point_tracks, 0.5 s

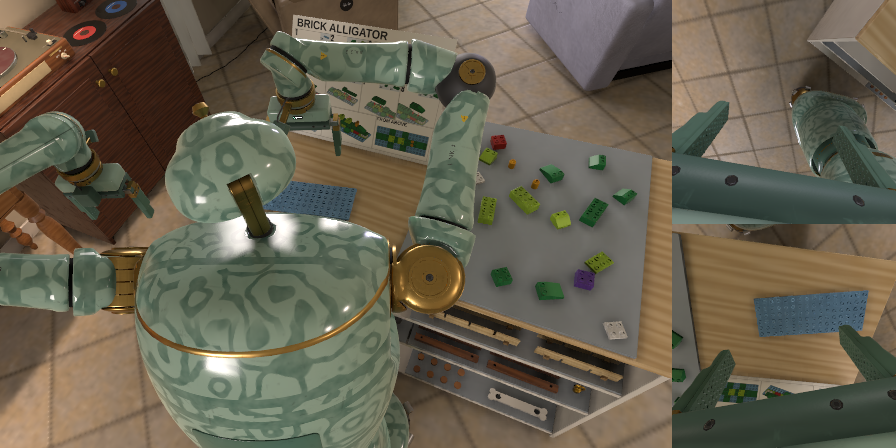R -56 -153 884, 11 56 82, -99 0 13, 110. L -438 -24 879, 11 56 82, 99 -2 -11, 110. Base. Camera 857, -11 -56 -82
0: (297.1, 101.7, 0.785)
1: (339.2, 147.6, 0.875)
2: (276.6, 148.9, 0.892)
10: (85.3, 172.1, 0.780)
11: (149.7, 210.2, 0.871)
12: (89.8, 211.8, 0.886)
base: (0.000, 0.000, 0.000)

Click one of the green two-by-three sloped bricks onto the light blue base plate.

0: (341.6, 94.5, 0.784)
1: (376.8, 149.3, 0.862)
2: (318.3, 134.9, 0.902)
10: (85.6, 172.0, 0.780)
11: (150.0, 210.1, 0.871)
12: (90.1, 211.6, 0.886)
